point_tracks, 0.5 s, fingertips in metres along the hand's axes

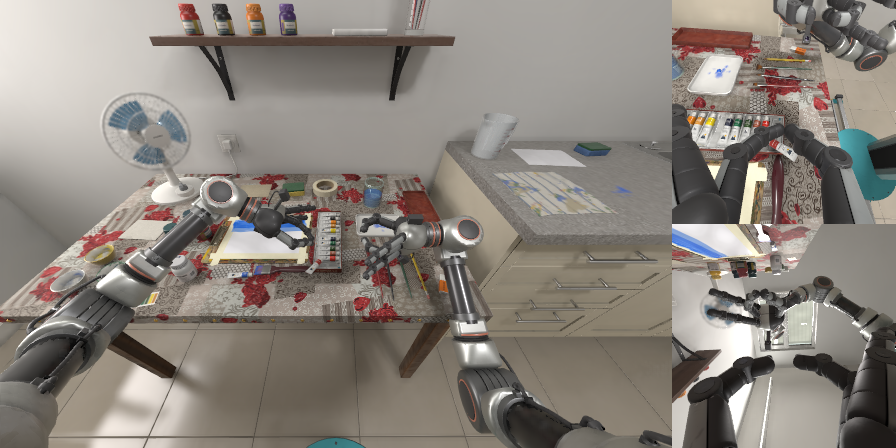R 59 25 527, -100 0 0, 0 68 -73, 19, tips 0 -19 129, 23 98 133, 0 17 131, -23 98 133. L -74 39 597, 81 45 39, -1 67 -74, 0, tips 0 9 145, 23 -102 130, 0 -7 147, -23 -102 130. Base. Head 0 42. Camera 570, 0 -74 -67
0: (410.9, 233.6, 0.527)
1: (359.3, 227.9, 0.541)
2: (360.6, 239.7, 0.513)
3 thumb: (0.000, -0.019, 0.129)
4 index: (0.023, 0.098, 0.133)
5 middle: (0.000, 0.017, 0.131)
6 ring: (-0.023, 0.098, 0.133)
10: (265.6, 217.2, 0.550)
11: (307.0, 240.4, 0.589)
12: (307.7, 235.0, 0.604)
13 thumb: (0.000, 0.009, 0.145)
14 index: (0.023, -0.102, 0.130)
15 middle: (0.000, -0.007, 0.147)
16 ring: (-0.023, -0.102, 0.130)
base: (0.000, 0.000, 0.000)
head: (0.002, 0.732)

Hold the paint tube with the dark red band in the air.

0: (411.0, 233.6, 0.527)
1: (359.4, 228.0, 0.541)
2: (360.7, 239.6, 0.513)
4 index: (0.023, 0.102, 0.129)
6 ring: (-0.023, 0.102, 0.129)
10: (262.5, 228.3, 0.525)
11: (302.9, 253.5, 0.579)
12: (304.5, 239.9, 0.603)
13 thumb: (0.000, 0.020, 0.145)
14 index: (0.023, -0.102, 0.129)
15 middle: (0.000, -0.019, 0.147)
16 ring: (-0.023, -0.102, 0.129)
head: (-0.001, 0.732)
